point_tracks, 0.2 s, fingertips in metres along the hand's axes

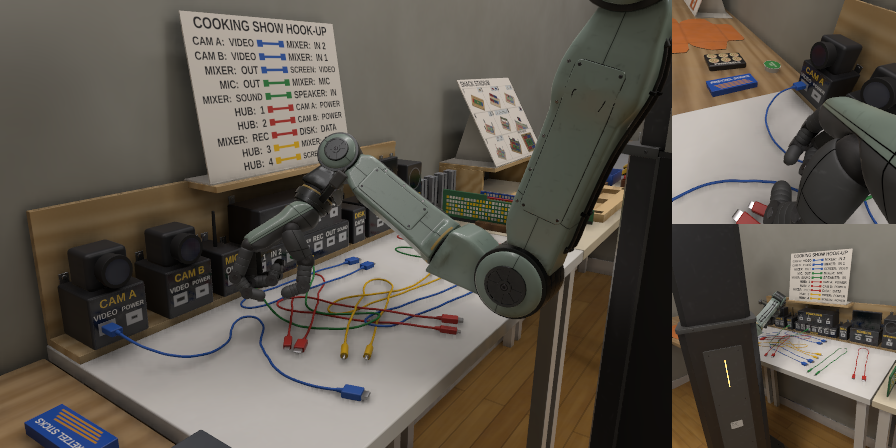R -97 122 872, 7 99 -14, -100 6 -3, 11, tips 22 35 129, 23 78 131, 8 52 89, -13 48 80. Base. Camera 426, -1 -96 -27
0: (269.4, 225.3, 0.888)
1: (283.0, 300.0, 0.872)
2: (263.5, 301.3, 0.871)
3 thumb: (0.022, 0.035, 0.129)
4 index: (0.023, 0.078, 0.131)
5 middle: (0.008, 0.052, 0.089)
6 ring: (-0.013, 0.048, 0.080)
base: (0.000, 0.000, 0.000)

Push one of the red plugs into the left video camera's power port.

0: (274.6, 241.9, 0.900)
1: (293.3, 314.6, 0.887)
2: (274.2, 317.4, 0.882)
4 index: (0.023, 0.078, 0.130)
5 middle: (0.007, 0.052, 0.089)
6 ring: (-0.013, 0.048, 0.079)
